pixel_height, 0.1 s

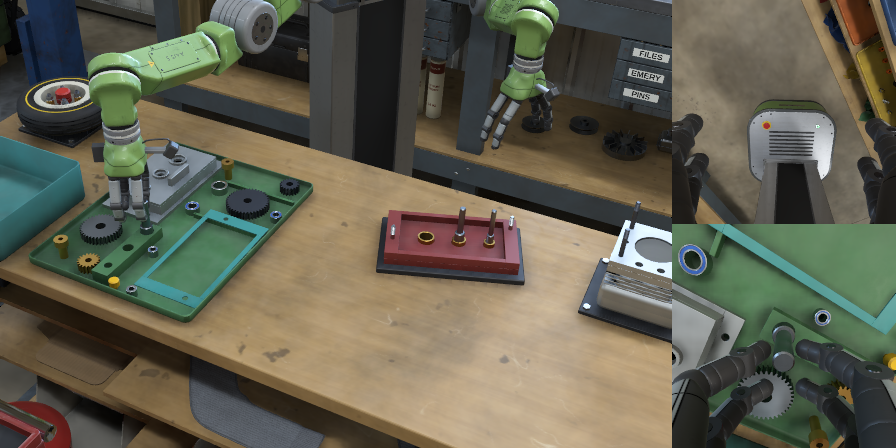R -341 909 1260, 0 100 0, 7 0 -100, 19, tips 18 -18 147, 18 18 147, -18 18 146, -18 -18 147. L 407 953 1632, 0 100 0, -84 0 -54, 126, tips 18 74 147, 18 -74 147, -18 -74 147, -18 74 147. Base. Camera 984, 1 60 80, 100 -2 0

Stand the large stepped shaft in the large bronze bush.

R133210070500500500501t500500500m500501500r500500500 L516129031500500500500 B500500500
